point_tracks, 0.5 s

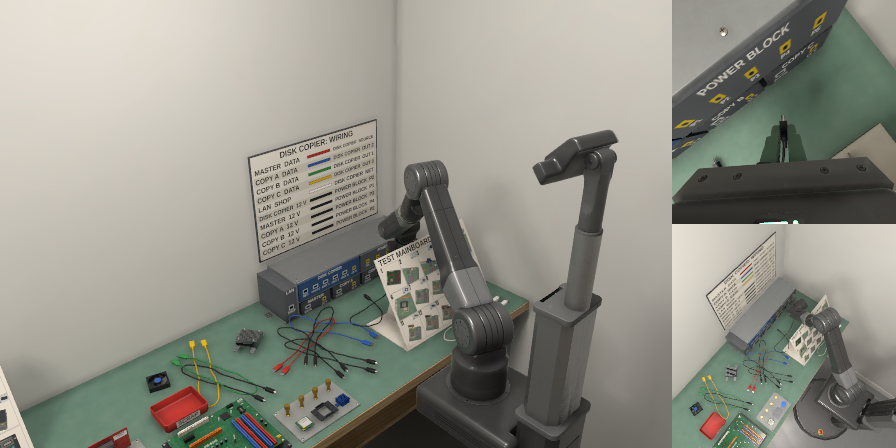R 235 154 2177, -1 70 71, 99 -10 11, 10. Base. Camera 1189, -4 -90 -44
0: (402.9, 242.9, 2.092)
1: (395.7, 265.6, 2.175)
2: (403.7, 264.8, 2.179)
base: (0.000, 0.000, 0.000)

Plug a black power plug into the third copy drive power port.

0: (425.4, 235.4, 2.179)
1: (414.0, 257.5, 2.259)
2: (418.0, 255.9, 2.269)
